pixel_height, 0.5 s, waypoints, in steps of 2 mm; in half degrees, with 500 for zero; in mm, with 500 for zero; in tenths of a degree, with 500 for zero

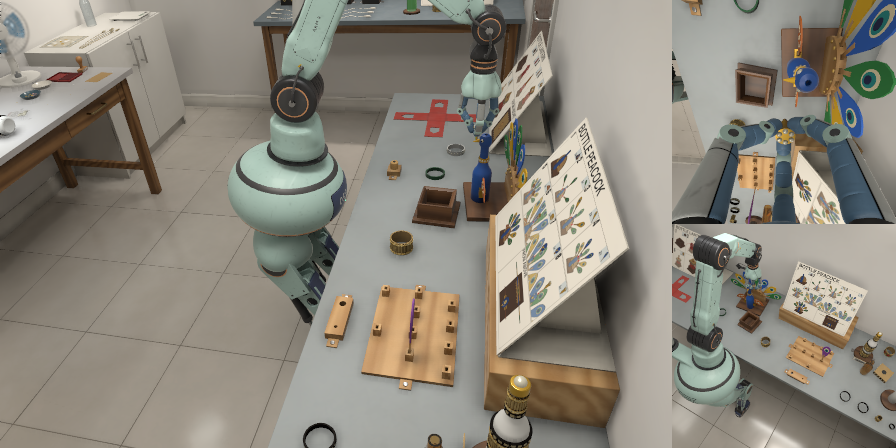R 306 614 1199, -2 100 -1, 79 1 -62, 9, tips 0 -11 145, 12 6 145, -11 6 145. Base. Camera 1650, -4 59 81, 100 8 0

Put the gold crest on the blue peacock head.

R488116522500499499498t500518489i476488484m523486483
